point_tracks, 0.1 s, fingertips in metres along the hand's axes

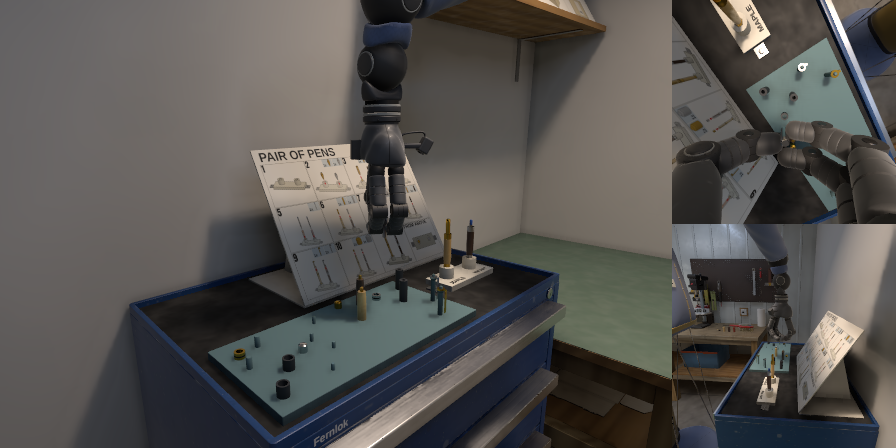R 75 13 712, 1 97 23, 11 23 -97, 0, tips 0 -12 158, 15 11 161, -15 4 157. Base. Camera 312, -2 -97 -23
0: (380.3, 158.7, 0.684)
1: (378.3, 229.3, 0.721)
2: (380.9, 232.3, 0.702)
3 thumb: (0.000, -0.012, 0.158)
4 index: (0.015, 0.011, 0.161)
5 middle: (-0.015, 0.004, 0.157)
base: (0.000, 0.000, 0.000)

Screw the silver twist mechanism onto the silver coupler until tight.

0: (398.3, 150.1, 0.703)
1: (395.0, 219.3, 0.741)
2: (399.6, 221.8, 0.722)
3 thumb: (0.000, -0.004, 0.154)
4 index: (0.015, 0.000, 0.155)
5 middle: (-0.015, 0.003, 0.157)
